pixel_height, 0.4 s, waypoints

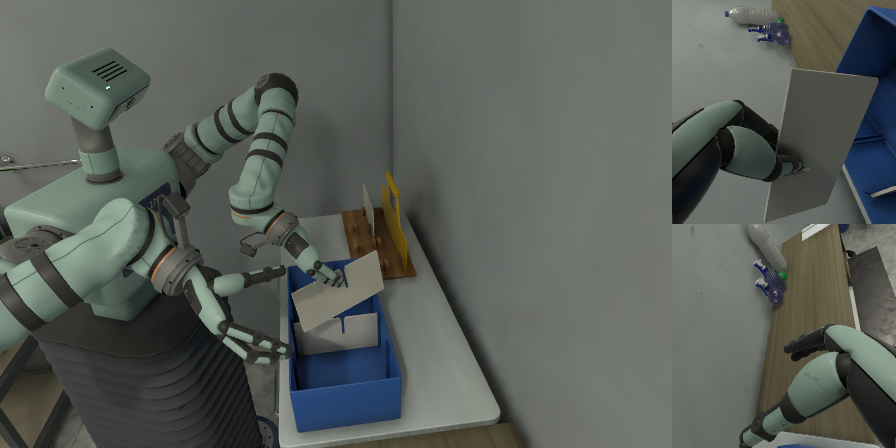R -91 349 399, 93 28 23, 7 49 -87, 81, tips 13 -10 103, 18 89 104, 3 90 105. L -37 488 631, 62 76 18, -39 10 92, 0, tips 14 -34 105, 16 -45 106, 4 -45 105. Base. Camera 715, -4 51 86, 100 7 0

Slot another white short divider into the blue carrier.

R279308366500500500500t500500500i500500500m500500500 L331305205497523498501t502484494i500514495m500504498
